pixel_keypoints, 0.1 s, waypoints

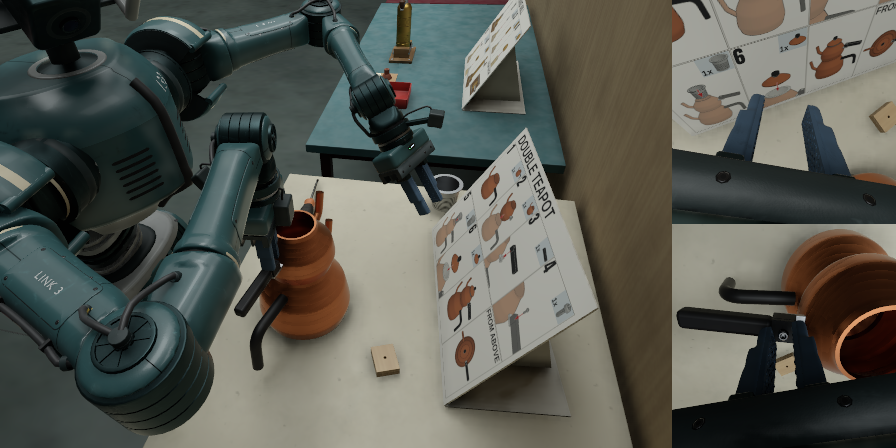R -102 51 701, 5 76 65, 12 -65 75, 16. L 167 -40 818, 50 83 25, -62 54 -57, 35. Base. Camera 706, -5 -75 -66

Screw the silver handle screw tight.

R420456500436559501430538499 L560379499583477500599454499 B499500500
